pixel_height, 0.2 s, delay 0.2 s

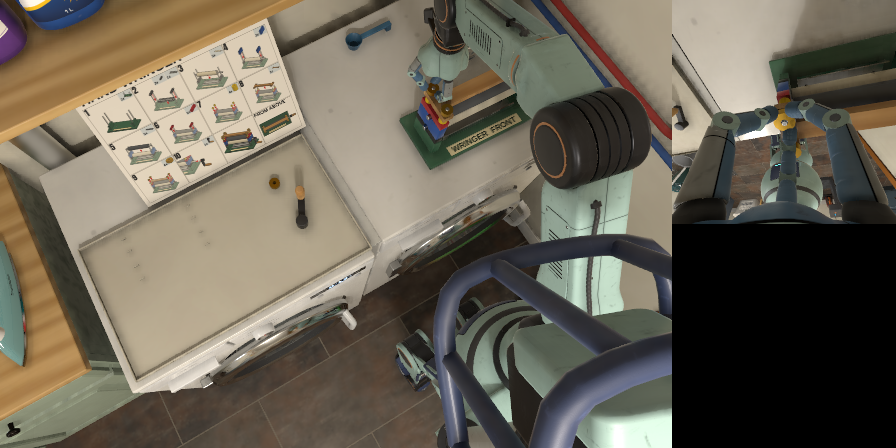R 201 928 577, -1 100 0, 97 1 -24, 18, tips 0 -16 145, 16 1 144, -11 15 146. Base. Camera 1125, 0 96 29, 100 0 0

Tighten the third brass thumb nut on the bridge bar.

R432086199500501500512t500492501i507505501m492503500 B500500500
